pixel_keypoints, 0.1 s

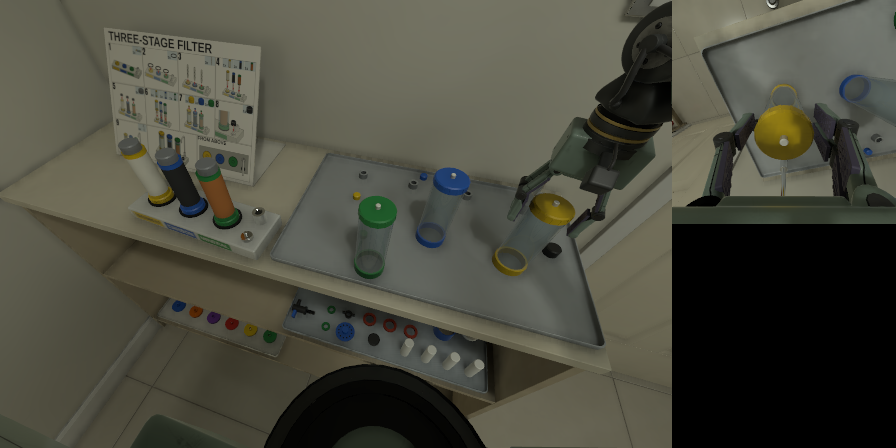R 333 -12 458, 0 66 76, -84 -41 35, 74. Base. Head 18 49. Camera 1327, 0 -66 -75

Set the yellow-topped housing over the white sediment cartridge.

R760394498731500509685476488 B500500500 E500500
